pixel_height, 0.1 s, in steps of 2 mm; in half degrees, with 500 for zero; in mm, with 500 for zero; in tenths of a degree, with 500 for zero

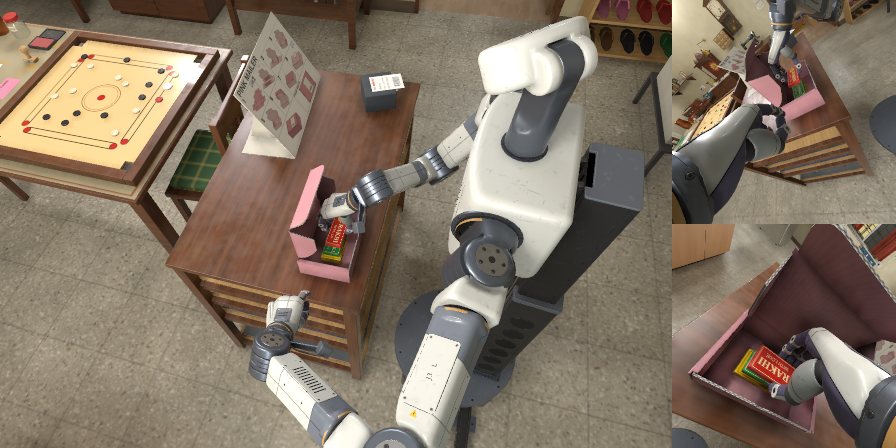R -65 1042 648, 1 100 0, -97 1 24, 40, tips 15 18 124, 21 73 125, 4 73 125, -12 71 122, -28 70 109. L -152 999 372, 3 98 17, -6 17 -98, 0, tips 33 -78 95, 29 -110 122, 5 -40 64, -10 -37 59, -22 -38 54. Base. Camera 1965, -5 84 54, 100 7 0

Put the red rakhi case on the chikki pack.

R332233445500500500485t500512498i500493499m500496499r500498500l500501500 L299318483t500501501i501500500m500500500r500500500l500500500 B500500500
